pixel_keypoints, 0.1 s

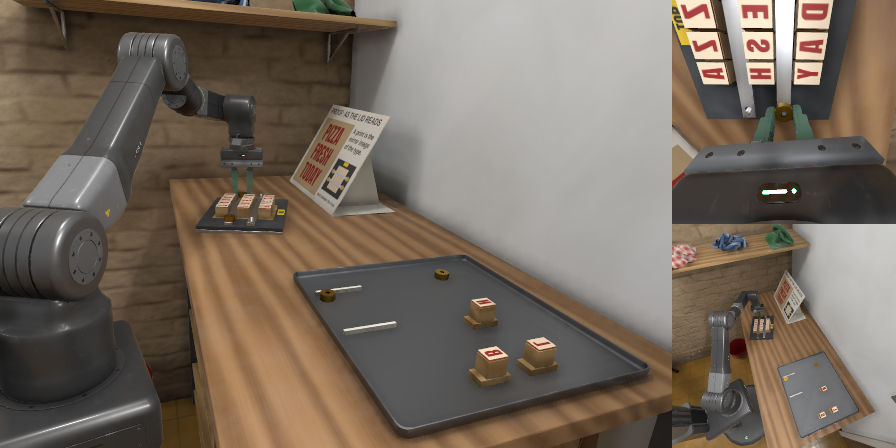R -260 -90 1302, -5 95 31, -99 0 -15, 25. Base. Camera 365, 5 -95 -31

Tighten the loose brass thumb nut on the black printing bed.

R406386499409452493403450504 B500500500
